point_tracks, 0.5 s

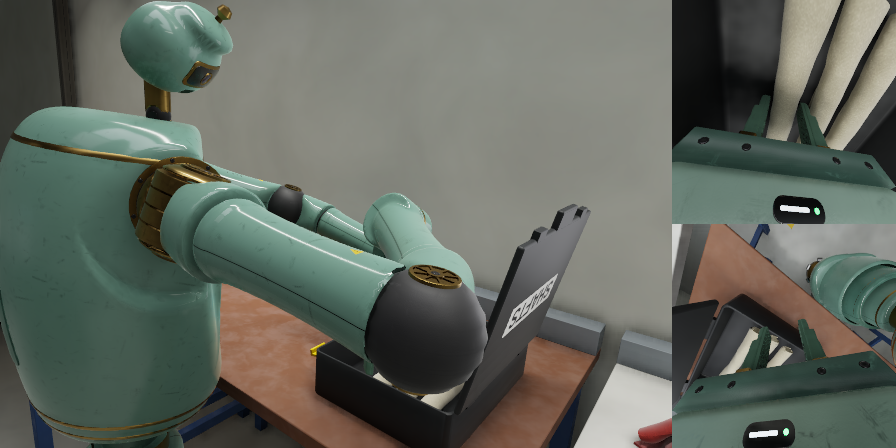R 73 205 674, -5 97 24, -99 -1 -16, 39. L 136 278 924, 3 98 18, 76 9 -65, 39. Base. Camera 509, 4 -97 -24
0: (391.0, 286.1, 0.645)
1: (403.8, 361.8, 0.678)
2: (364.8, 363.3, 0.669)
10: (402.1, 304.4, 0.902)
11: (415.2, 365.2, 0.905)
12: (390.3, 356.8, 0.943)
base: (0.000, 0.000, 0.000)

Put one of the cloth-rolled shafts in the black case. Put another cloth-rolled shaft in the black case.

0: (390.9, 286.1, 0.645)
1: (403.8, 361.9, 0.678)
2: (364.8, 363.4, 0.669)
10: (401.7, 304.7, 0.902)
11: (413.0, 364.9, 0.907)
12: (391.5, 357.6, 0.940)
